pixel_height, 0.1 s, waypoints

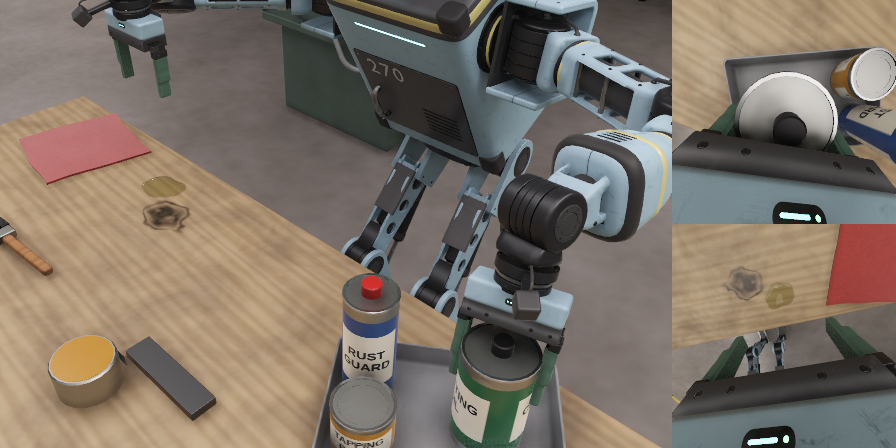R -347 498 1105, 0 100 0, -72 0 70, 110. L 186 609 512, -16 94 -30, -88 0 48, 87. Camera 719, 0 60 80, 100 0 0

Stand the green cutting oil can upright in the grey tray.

R144079222 L495377109500500500523
